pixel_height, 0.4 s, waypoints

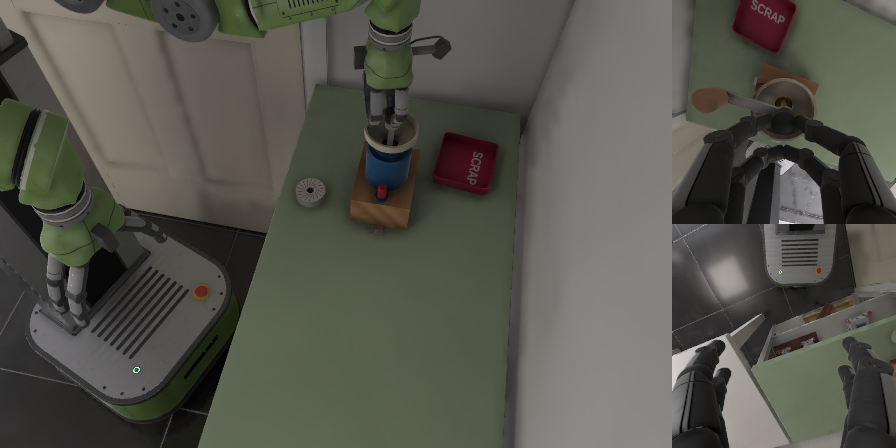R -302 682 364, 0 100 0, 53 0 85, 126, tips 18 -74 147, 18 74 147, -18 74 147, -18 -74 147. L 72 687 650, 0 100 0, 11 0 -99, 19, tips 18 17 146, 18 -18 146, -18 -5 140, -18 4 141. Base. Camera 918, 0 84 54, 100 0 0

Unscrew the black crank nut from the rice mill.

R111268236500500500500 L388118232500396500485t500462476i500551462m500535473r500465473 B500500500
